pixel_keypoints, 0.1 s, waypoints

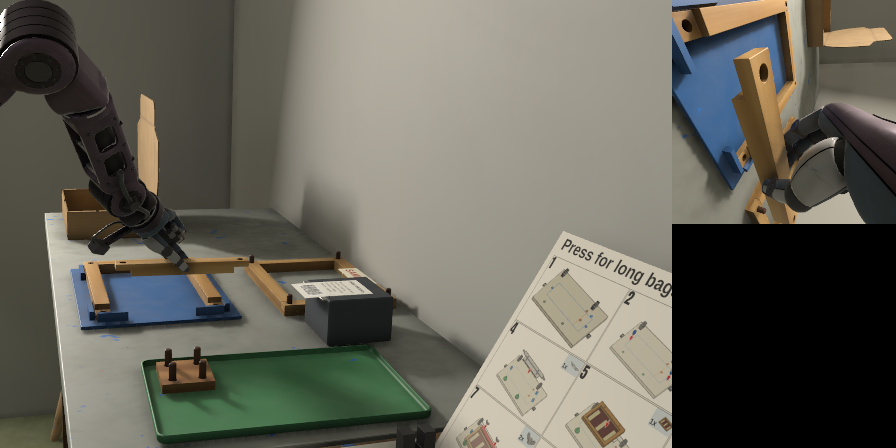R -248 63 1343, 58 71 39, -34 -22 92, 18, tips 13 23 104, 20 54 105, 5 54 105, -8 36 47, -18 35 43. Base. Camera 474, 5 -97 -22

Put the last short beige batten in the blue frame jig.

R275501534325582537323575526t502521493i498490496m500489496r500500500l500500500 B500500501
